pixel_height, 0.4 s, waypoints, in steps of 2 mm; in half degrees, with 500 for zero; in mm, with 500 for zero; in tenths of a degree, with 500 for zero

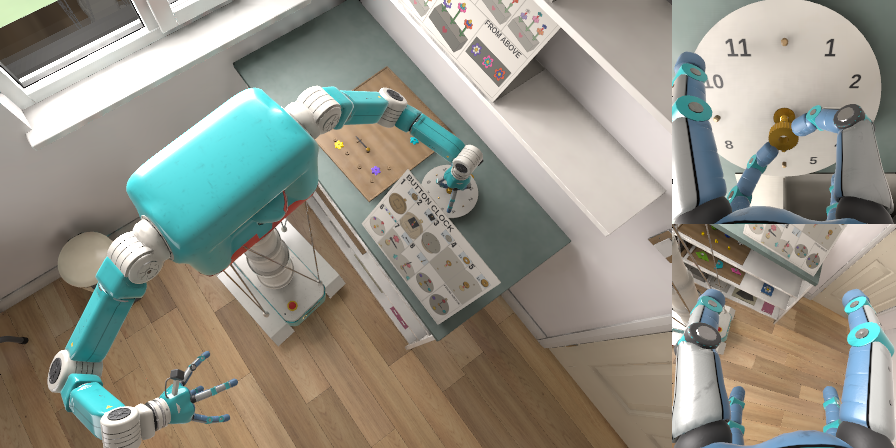R -260 1112 -17, 65 66 37, 34 18 -92, 126, tips 0 -73 123, 72 0 123, 0 72 123, -72 0 123. L 412 1471 623, 1 100 0, 99 -1 -17, 22, tips 0 19 111, 86 0 117, 0 -17 111, -86 0 117. Base. Camera 2346, 1 95 32, 100 -1 0

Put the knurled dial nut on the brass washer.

R214386617t500500500m500500500r500500500 L449188431500500499485t500497499i499500500m500504498r501500500 B499500500
